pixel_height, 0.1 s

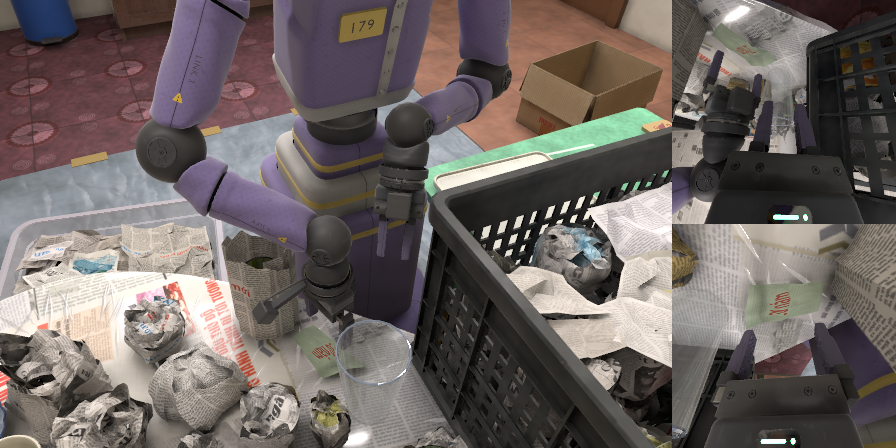R -11 656 487, 0 100 1, -63 0 77, 68. L 85 554 545, -9 87 -49, 98 0 -18, 24. Camera 721, 0 68 73, 100 0 0

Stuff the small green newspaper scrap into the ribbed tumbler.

R327326059500500500500 L393251161500500500500
